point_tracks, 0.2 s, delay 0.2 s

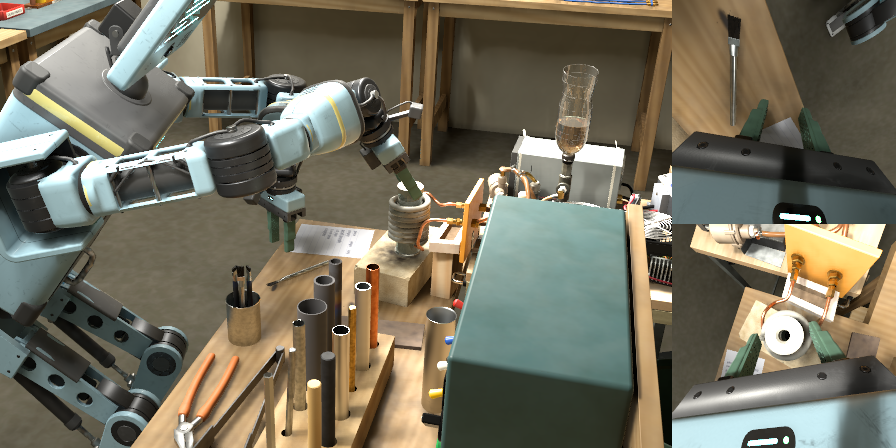R 140 -76 1599, 50 71 50, 25 44 -86, 68. L -114 36 1747, -1 89 45, -62 -36 70, 44. Base. Camera 865, 1 -89 -45
0: (378.1, 136.2, 1.539)
1: (400.5, 174.5, 1.637)
2: (415.2, 192.7, 1.561)
10: (279.4, 188.1, 1.693)
11: (272.1, 234.5, 1.770)
12: (289.6, 245.7, 1.725)
base: (0.000, 0.000, 0.000)

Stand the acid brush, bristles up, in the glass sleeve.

0: (358.6, 129.6, 1.502)
1: (388.2, 158.4, 1.606)
2: (408.7, 175.6, 1.534)
10: (274.3, 194.4, 1.627)
11: (267.0, 242.3, 1.704)
12: (285.0, 254.2, 1.660)
